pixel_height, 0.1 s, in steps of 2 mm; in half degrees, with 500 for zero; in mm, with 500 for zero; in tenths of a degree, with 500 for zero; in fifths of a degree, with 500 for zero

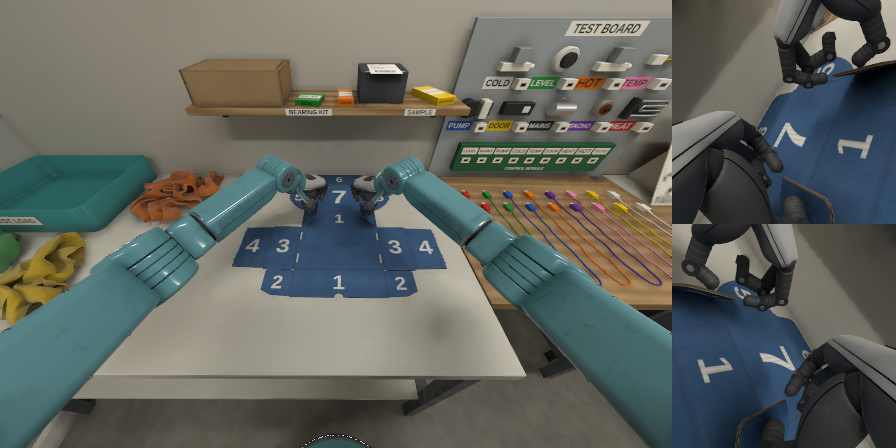R 80 443 539, -1 99 16, -50 -14 85, 16, tips 18 26 107, 17 70 108, 6 43 74. L -60 442 542, 1 99 16, -53 14 -84, 17, tips 18 -25 107, 17 -70 107, 6 -44 75. Base. Head 0 44. Camera 1287, 0 69 72, 100 0 0

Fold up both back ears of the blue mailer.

R356209414499511502502t500498501i500499500m500500499 L320208415499488498502t499502501i500500500m500500500 B500500500 E500500
